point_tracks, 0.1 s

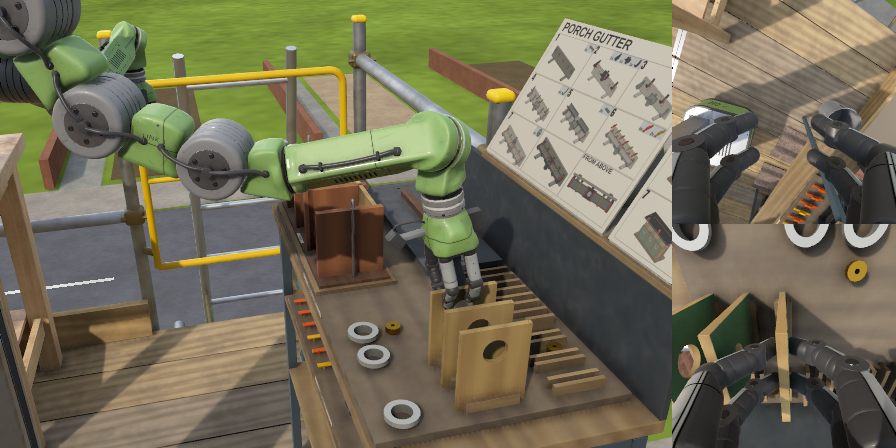R 183 108 1037, 19 87 46, -24 -41 88, 2, tips 18 -10 146, 18 9 146, -18 9 146, -18 -9 146. L -512 -229 1797, 2 90 43, 75 -30 59, 46, tips 18 31 146, 18 -31 147, -18 -31 147, -18 31 147. Base. Camera 685, -2 -90 -43
0: (445.7, 225.5, 0.982)
1: (457.6, 297.3, 1.027)
2: (451.9, 289.9, 1.047)
3: (0.018, -0.010, 0.146)
4: (0.018, 0.009, 0.146)
5: (-0.018, 0.009, 0.146)
6: (-0.018, -0.009, 0.146)
10: (135.1, 91.8, 1.745)
11: (153.3, 133.7, 1.816)
12: (130.3, 139.3, 1.777)
13: (0.018, 0.031, 0.146)
14: (0.018, -0.031, 0.147)
15: (-0.018, -0.031, 0.147)
16: (-0.018, 0.031, 0.147)
base: (0.000, 0.000, 0.000)

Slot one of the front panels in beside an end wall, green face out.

0: (446.0, 224.4, 0.981)
1: (457.7, 295.8, 1.027)
2: (452.5, 289.3, 1.045)
3: (0.018, 0.026, 0.119)
4: (0.018, -0.039, 0.102)
5: (-0.018, -0.038, 0.103)
6: (-0.018, 0.039, 0.102)
10: (135.1, 91.8, 1.746)
11: (153.2, 133.7, 1.817)
12: (130.3, 139.3, 1.778)
